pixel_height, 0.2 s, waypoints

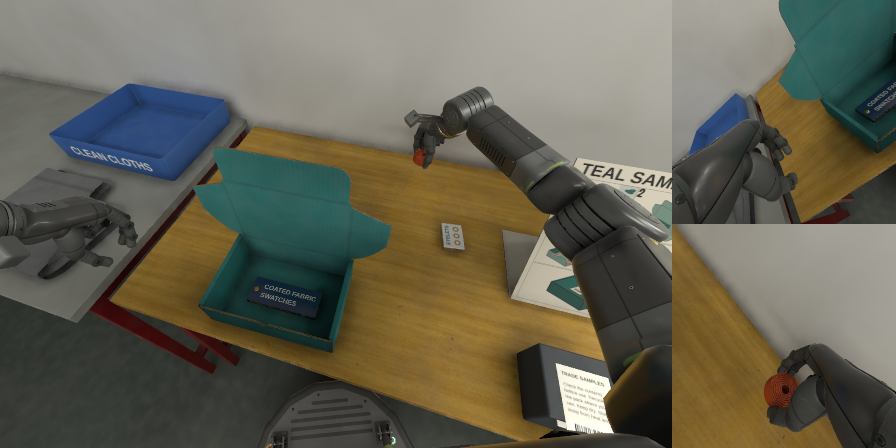R 242 489 616, 1 100 0, -6 0 100, 47, tips 15 14 124, 24 75 126, 7 76 125, -10 42 57, -22 41 52. L -372 401 253, 0 100 0, -35 0 -94, 26, tips 15 -26 124, 24 -67 125, 6 -67 125, -10 -40 66, -22 -39 60. Base. Head -5 49. Camera 570, 0 79 61, 100 -1 0

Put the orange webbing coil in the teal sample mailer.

R418151115500495501486t501523496i499489498m500488497r500500500l500501499 L115249169500500500499t500500500i500500500r500501500l500500500 B500500500 E500500
